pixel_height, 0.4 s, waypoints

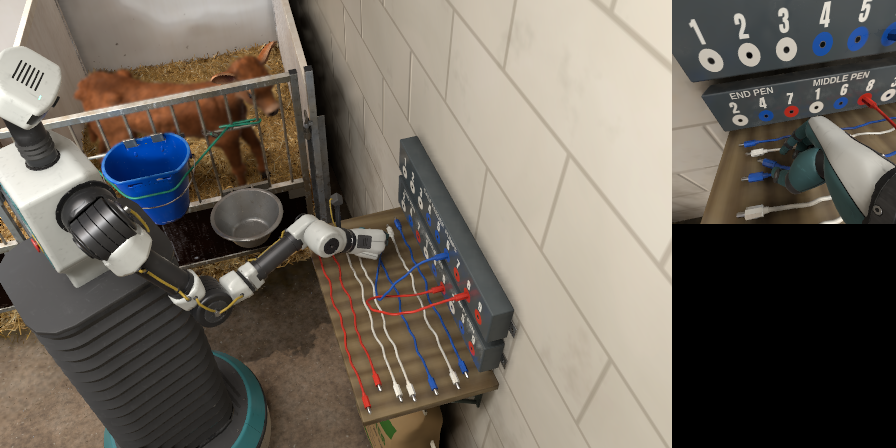R 36 1277 1109, 12 74 66, 98 0 -18, 11, tips 15 29 125, 15 65 126, 7 44 74, -10 40 66, -21 39 60. Base. Camera 1350, -4 74 67, 100 5 0

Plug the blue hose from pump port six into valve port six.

R373239049502503500499t500500500i500500500m500500500r500500500l500500499 B500500500
